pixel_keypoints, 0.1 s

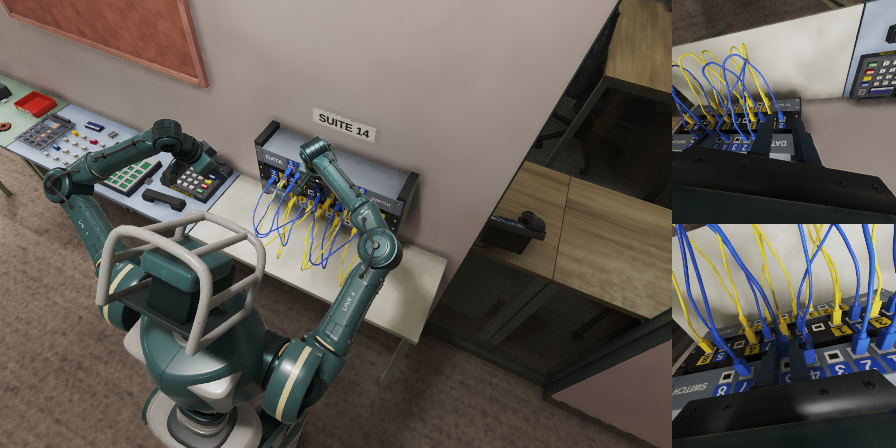R -35 -98 1145, 8 38 92, -89 -38 24, 14. L -324 -138 1081, 30 31 90, -65 -62 43, 26. Base. Camera 1929, 4 -59 -81

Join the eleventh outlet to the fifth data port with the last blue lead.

R482420501490451502484448499 L345390512368414511377428511
